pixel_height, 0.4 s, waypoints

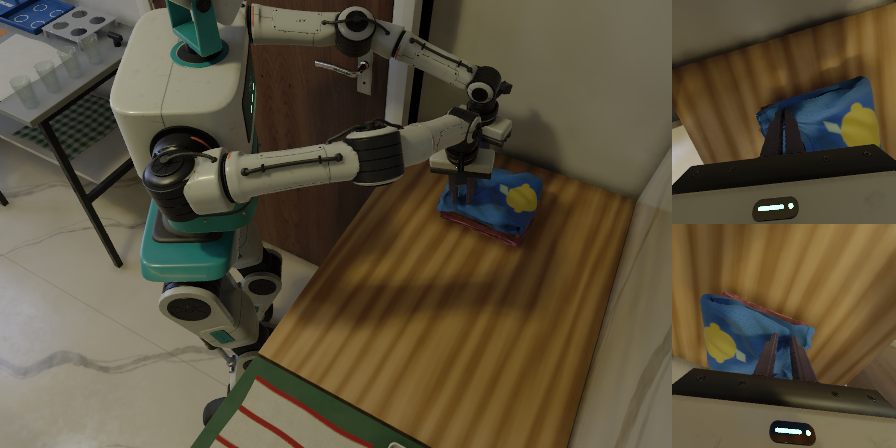R 293 935 866, 20 97 15, -94 14 31, 22. L 354 950 984, 15 99 4, 79 -10 -61, 5. Base. Camera 1013, 0 77 64, 100 1 0

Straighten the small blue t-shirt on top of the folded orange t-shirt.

R459190089500497502507 L477167062500500500501
